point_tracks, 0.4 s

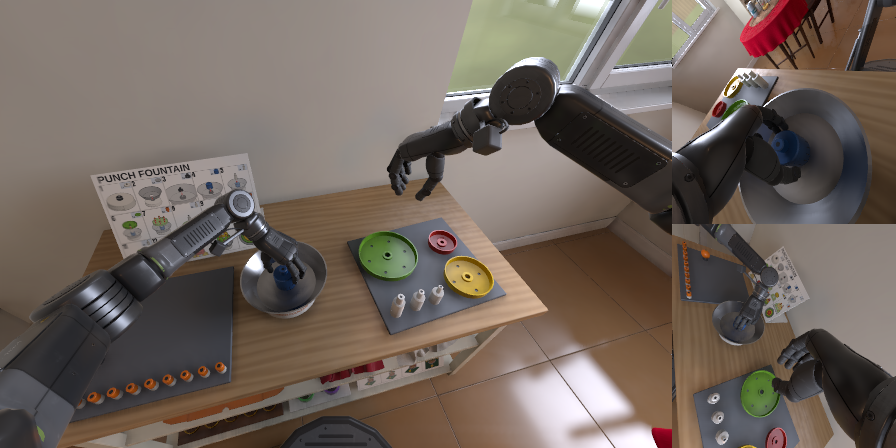R 140 -63 512, -1 69 72, -87 -36 34, 23, tips 15 28 124, 21 65 125, 4 66 125, -12 66 121, -27 68 109. L -141 132 723, -1 70 72, -94 -25 23, 62, tips 14 -8 125, 24 -85 125, 6 -85 125, -10 -40 63, -22 -39 58. Base. Head 0 46. Camera 1458, 0 -69 -72
0: (424.8, 130.1, 0.425)
1: (420.2, 193.5, 0.504)
2: (398.6, 186.2, 0.519)
3: (0.015, 0.028, 0.124)
4: (0.021, 0.065, 0.125)
5: (0.004, 0.066, 0.125)
6: (-0.012, 0.066, 0.121)
7: (-0.027, 0.068, 0.109)
10: (275.8, 243.8, 0.637)
11: (268.6, 268.1, 0.732)
12: (296.2, 277.1, 0.713)
13: (0.014, -0.008, 0.125)
14: (0.024, -0.085, 0.125)
15: (0.006, -0.085, 0.125)
16: (-0.010, -0.040, 0.063)
17: (-0.022, -0.039, 0.058)
base: (0.000, 0.000, 0.000)
head: (0.001, 0.800)

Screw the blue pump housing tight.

0: (424.7, 130.2, 0.425)
1: (420.2, 193.5, 0.504)
2: (398.5, 186.3, 0.519)
4: (0.021, 0.065, 0.126)
5: (0.004, 0.065, 0.125)
7: (-0.028, 0.068, 0.109)
10: (275.6, 244.1, 0.635)
11: (267.9, 279.6, 0.707)
12: (296.7, 266.5, 0.736)
13: (0.015, -0.008, 0.125)
15: (0.006, -0.086, 0.126)
16: (-0.010, -0.040, 0.065)
17: (-0.021, -0.039, 0.060)
